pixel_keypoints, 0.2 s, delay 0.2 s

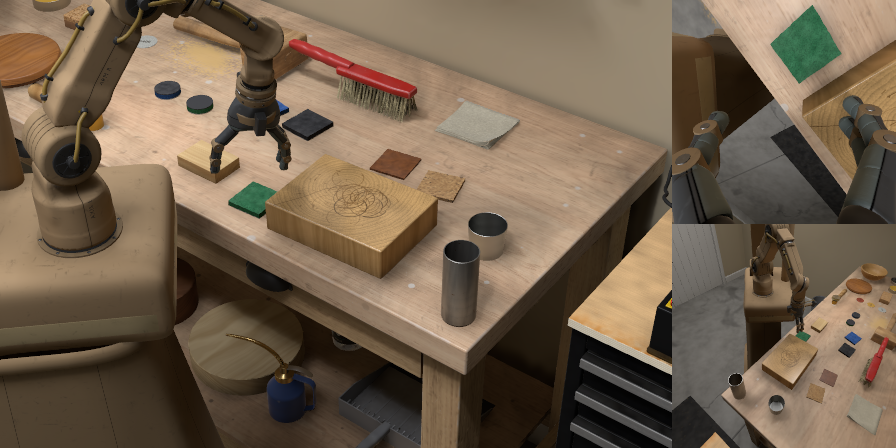R -134 -95 1728, -12 74 66, 94 -12 31, 92, tips 0 -53 122, 10 53 123, -10 53 123. Camera 1986, -3 -78 -62

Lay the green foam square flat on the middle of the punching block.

R431342529394445525443401541t500500500i500499500m500499500
